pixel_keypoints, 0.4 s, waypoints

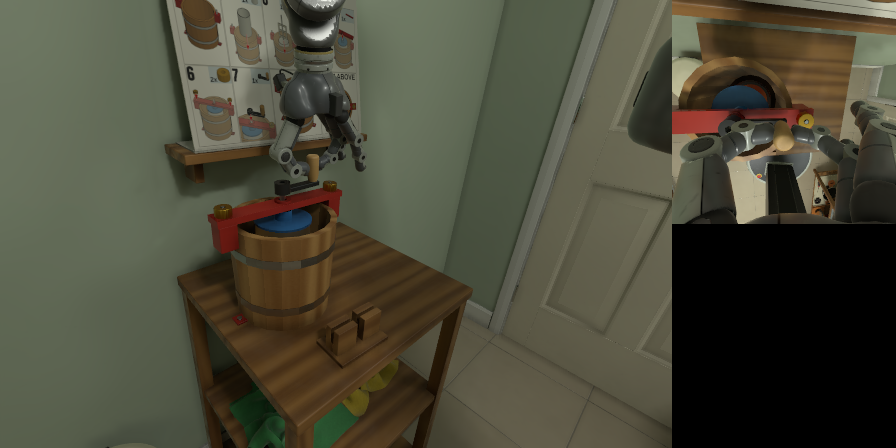R -43 -101 621, -5 80 60, 76 -36 54, 17, tips 0 -23 157, 30 96 176, 0 17 159, -30 96 176. Base. Camera 438, 5 -90 -42

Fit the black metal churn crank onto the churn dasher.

R477330507471428513481423500t500508496i500500500m500488494r500500500 B501500500
